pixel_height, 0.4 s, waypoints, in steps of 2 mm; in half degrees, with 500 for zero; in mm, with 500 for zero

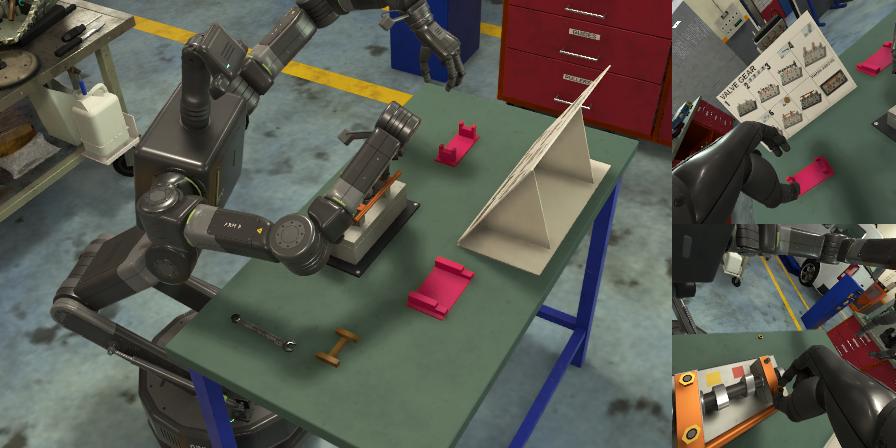R 22 1129 1426, 0 100 0, -15 0 99, 2, tips 15 34 124, 16 59 125, 6 44 73, -10 40 64, -21 39 58. L 165 1057 1664, 0 100 0, -82 0 58, 46, tips 14 -16 125, 24 -76 125, 6 -77 125, -10 -40 66, -21 -39 59. Camera 2119, -5 67 74, 100 7 0

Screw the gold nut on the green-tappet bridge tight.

R382171495500558500498t501505499i501496499m500500496r500500496l501501496 L438080531500500500501t500500499i500500500m500500500r500500499l500500500
